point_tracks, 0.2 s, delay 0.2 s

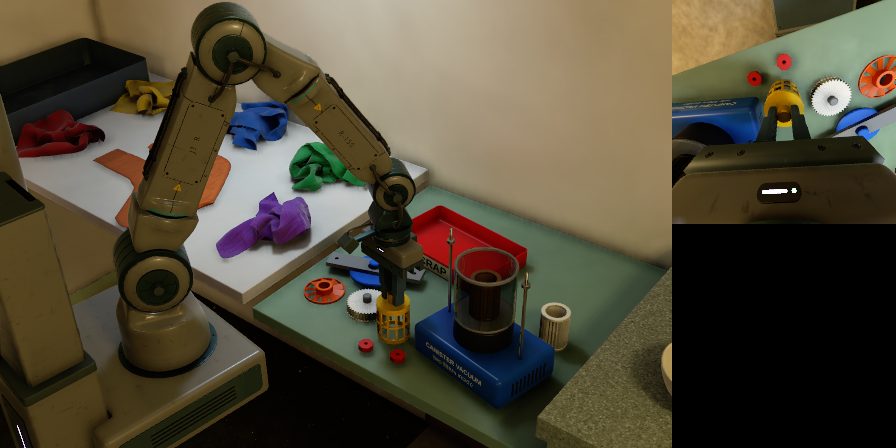R 100 124 1503, 6 84 53, -61 -40 69, 19. Base. Camera 1792, -5 -84 -54
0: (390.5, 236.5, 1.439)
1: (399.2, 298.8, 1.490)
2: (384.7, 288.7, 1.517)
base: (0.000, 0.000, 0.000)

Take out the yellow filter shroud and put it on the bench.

0: (390.4, 240.2, 1.443)
1: (398.2, 301.5, 1.495)
2: (385.8, 292.9, 1.518)
